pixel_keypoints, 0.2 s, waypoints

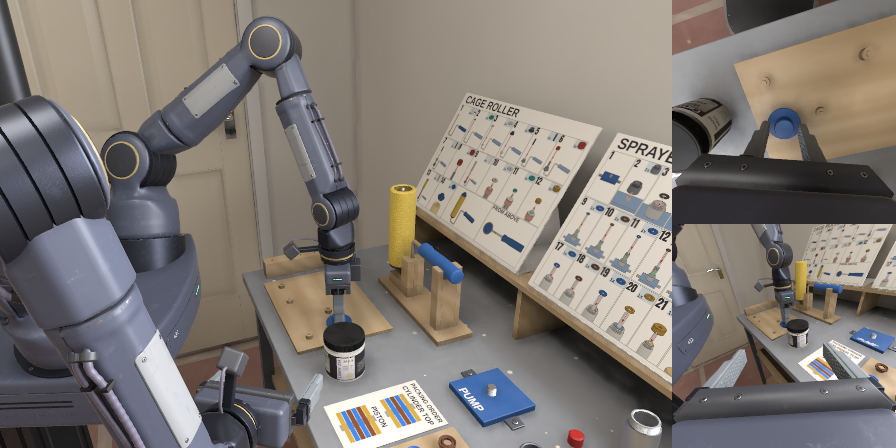R -84 208 703, 25 -15 96, 97 7 -24, 110. L 6 176 1042, 3 92 40, -1 -40 92, 40. Base. Camera 1424, -3 -92 -40

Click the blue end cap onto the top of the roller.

R399795500 L500556504502622504502647504 B500500500
